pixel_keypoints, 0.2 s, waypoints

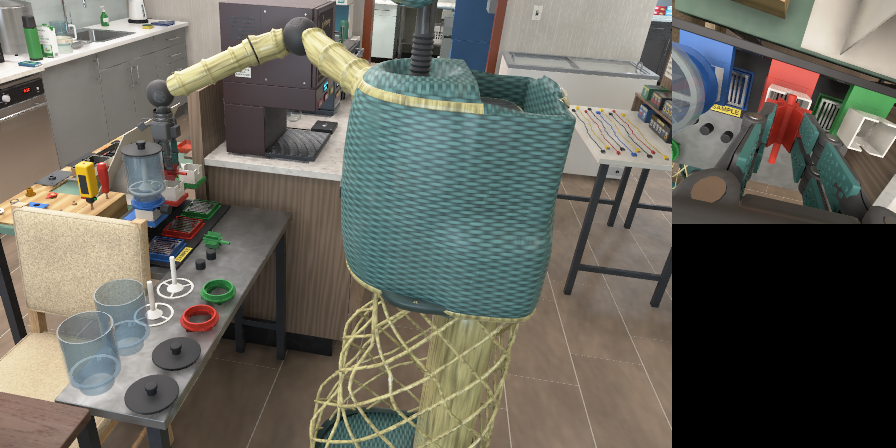R -564 -207 1822, -3 89 46, 19 -44 88, 29. Base. Camera 952, 4 -88 -46

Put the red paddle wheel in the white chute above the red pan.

R329358502331410509334408495 B500500500
